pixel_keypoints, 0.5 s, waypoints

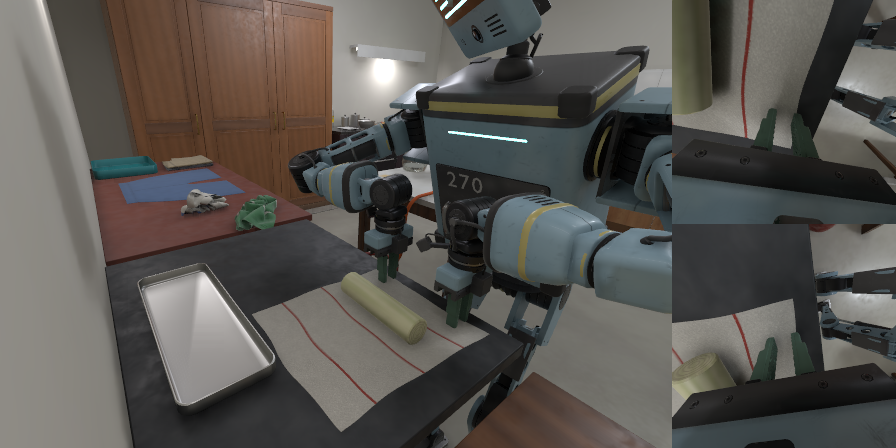R 124 122 792, 2 92 39, 82 -24 53, 21. L 237 182 643, 1 92 39, 81 -23 54, 22. Base. Camera 422, 1 -93 -38

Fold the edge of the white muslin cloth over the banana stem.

R551508501542580498556571503 L628561502626635502613647502 B500500500
